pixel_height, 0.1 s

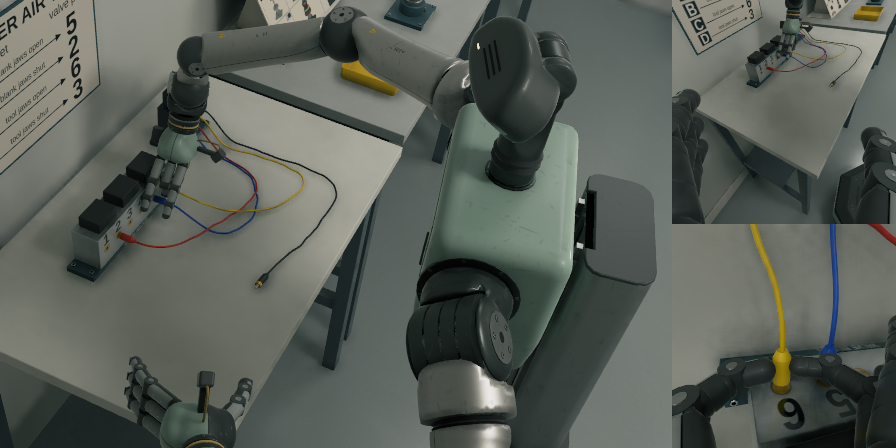R -181 1288 1338, -13 96 -26, -23 -28 -93, 9, tips 0 -15 128, 23 87 141, 0 11 131, -23 85 142. L -70 1013 688, -19 37 91, 97 18 14, 126, tips 0 76 145, 23 -74 147, 0 -74 147, -23 -74 147. Base. Camera 1333, 9 70 70, 99 -12 0

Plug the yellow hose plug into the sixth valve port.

R170192044500500500501t500499499i500500500m500500499r500500500 L189383320500500500500 B500500500
